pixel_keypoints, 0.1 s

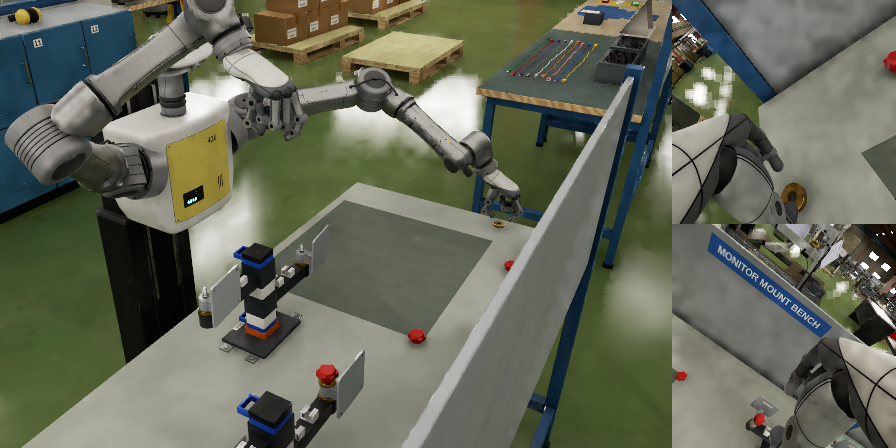R -105 -150 1076, -1 87 49, 86 26 -44, 22, tips 15 24 122, 17 78 123, 7 47 80, -11 43 71. L 489 -16 1877, -2 87 50, -92 -21 33, 22, tips 15 -24 122, 17 -78 123, 7 -47 80, -11 -43 72. Base. Camera 940, 1 -87 -50

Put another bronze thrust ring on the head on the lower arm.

R435263500429364499447371501t500500500i500500500m500500500r500500499 L668437501656489500667493502t500500500i500500500m500500500r500500500 B500500500
